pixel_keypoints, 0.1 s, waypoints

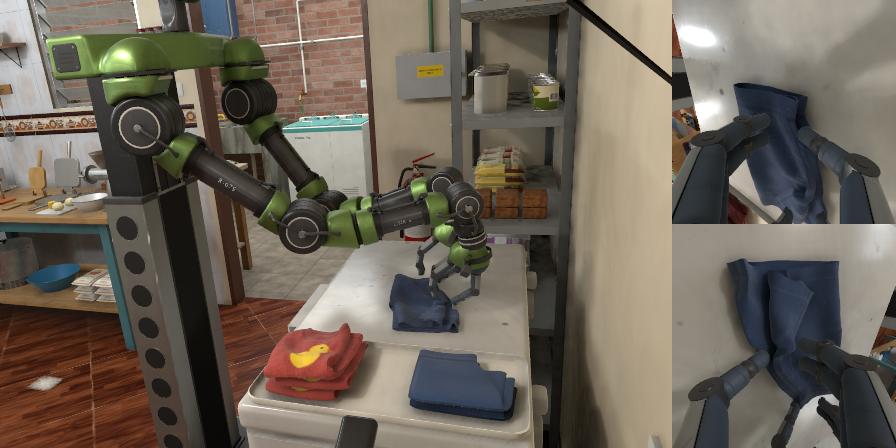R 256 163 1220, -35 81 48, -91 -42 5, 31, tips 0 -25 145, 12 23 147, -12 24 147. L 245 125 1351, -39 86 32, 89 44 -10, 31, tips 0 24 145, 12 -23 147, -12 -23 147. Base. Camera 598, -9 -95 -30

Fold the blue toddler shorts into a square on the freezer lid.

R621513493620585488595576493t500500500i500500500m500500500 L604484493604555489582546493t500500500i500500500m500499501 B500500500
